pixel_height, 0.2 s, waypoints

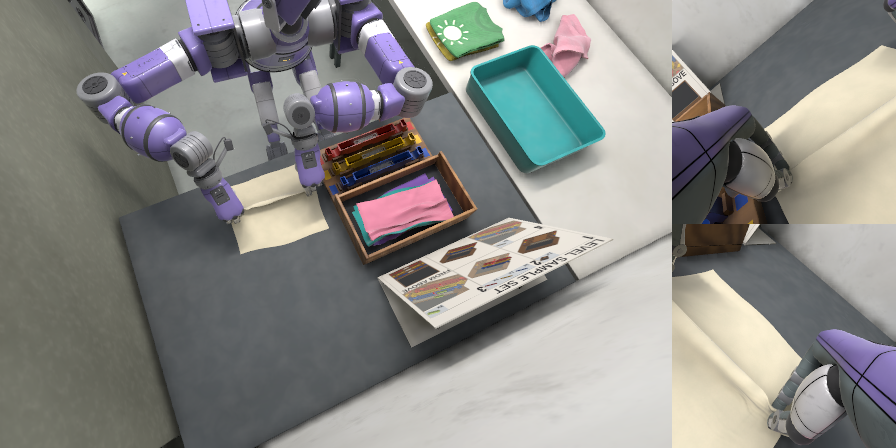R -231 910 328, 0 100 0, 54 0 -84, 0, tips 15 31 124, 18 45 124, 7 45 63, -10 43 56. L -47 899 411, -1 100 1, -28 -1 96, 0, tips 16 -52 121, 15 -65 125, 6 -45 63, -10 -43 56. Base. Camera 933, 4 95 32, 100 -4 0

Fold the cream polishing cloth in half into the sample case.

R237212032500500500500t503527490i505477487m500500500r500500500 L306184038t502485493i503521492m500500500r500500500
